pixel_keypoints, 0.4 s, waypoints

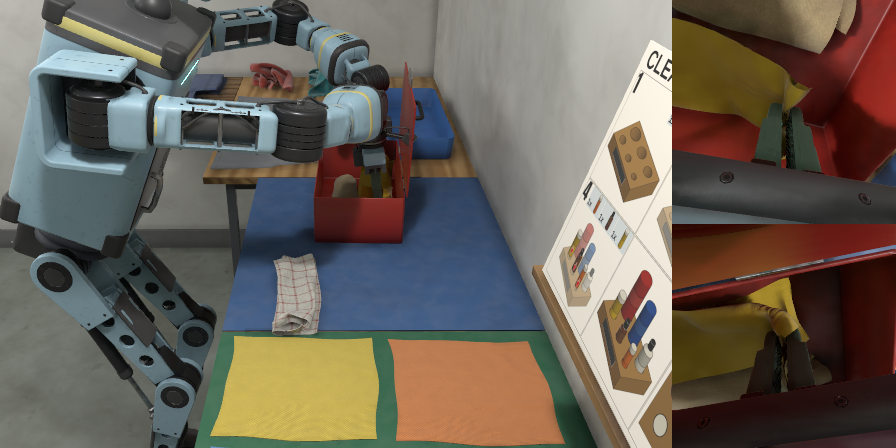R 95 -71 1531, 12 88 47, 1 47 -88, 7. L 101 -158 1691, 9 87 48, -2 -48 88, 6. Base. Camera 769, 0 -87 -48

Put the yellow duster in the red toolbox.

R535387504540456501540463506 L535345503538408505539416501 B500500500
